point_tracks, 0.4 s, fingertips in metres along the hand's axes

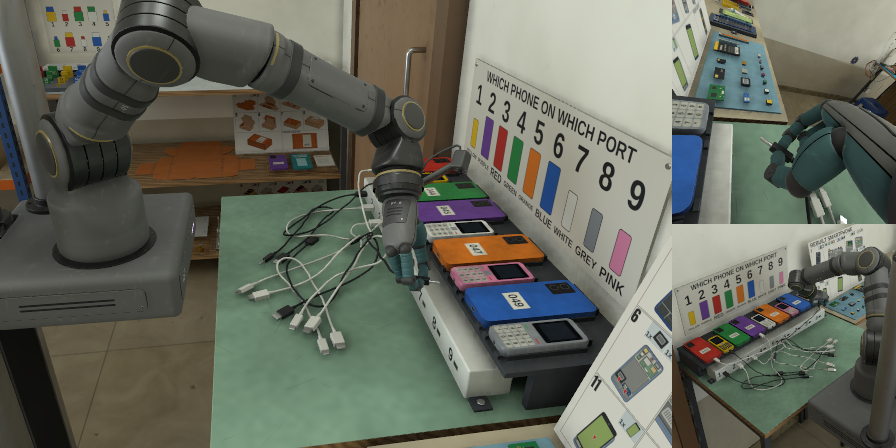R 107 79 692, 33 90 29, -43 41 -80, 0, tips 16 29 91, 16 45 92, 6 38 52. Base. Camera 502, 1 -89 -46
0: (391.2, 198.8, 0.658)
1: (421.7, 281.4, 0.700)
2: (416.8, 289.4, 0.684)
3 thumb: (0.016, 0.029, 0.091)
4 index: (0.016, 0.045, 0.092)
5 middle: (0.006, 0.038, 0.052)
base: (0.000, 0.000, 0.000)

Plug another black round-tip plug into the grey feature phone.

0: (391.5, 198.9, 0.657)
1: (421.9, 281.5, 0.700)
2: (417.1, 289.5, 0.684)
3 thumb: (0.016, 0.034, 0.088)
4 index: (0.017, 0.041, 0.089)
